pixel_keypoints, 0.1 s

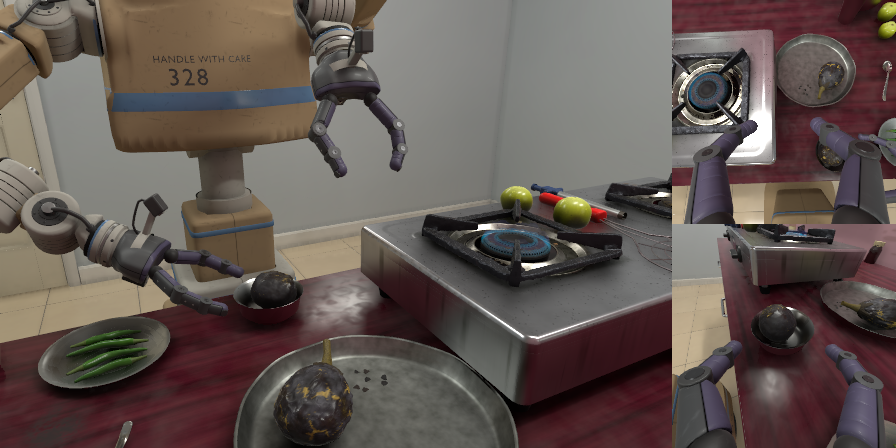R -151 88 639, 92 38 13, 2 30 -95, 99, tips 0 -58 146, 0 58 147. L 40 -77 589, 24 95 -21, -91 14 -39, 62, tips 0 39 146, 0 -39 146. Camera 344, -1 -94 -34

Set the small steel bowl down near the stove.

R287518483383542489361596479t500500500i500500500 L507283500503412502557403499t500500500i500499500
